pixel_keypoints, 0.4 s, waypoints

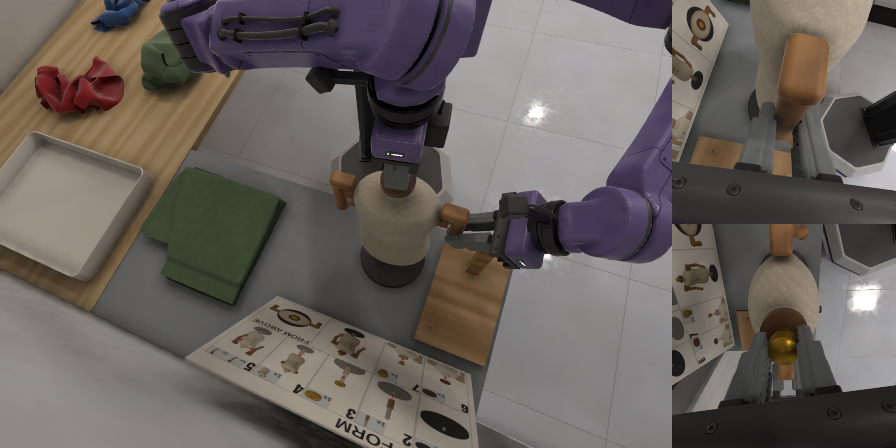R 80 -70 473, 11 38 92, 23 -91 34, 27. L 190 14 579, -61 6 79, 34 -88 33, 20. Base. Camera 1559, -12 -38 -92

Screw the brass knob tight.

R566321501556446497566387505 L700505500621503495619520506 B500500500
